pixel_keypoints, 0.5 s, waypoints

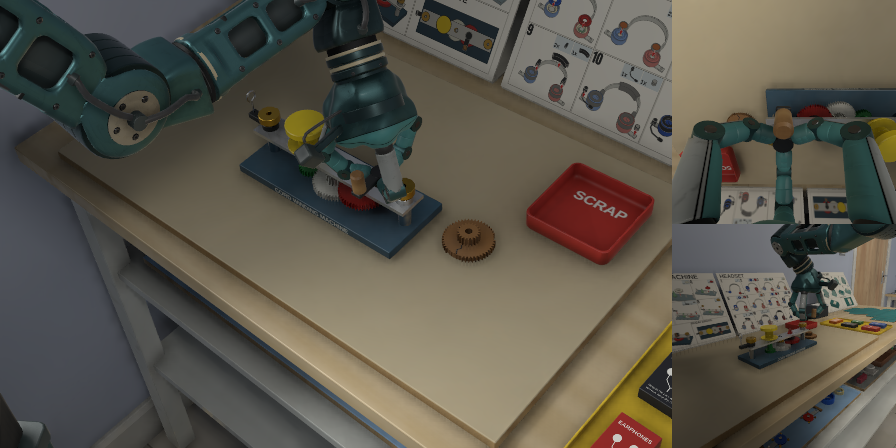R 51 -48 1131, 15 64 75, -31 -69 65, 17, tips 0 -17 135, 14 8 135, -14 8 135. Base. Camera 894, -9 -68 -72

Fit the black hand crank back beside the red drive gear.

R513291548525418546520401537t500512492i483490486m517490485 B500500500
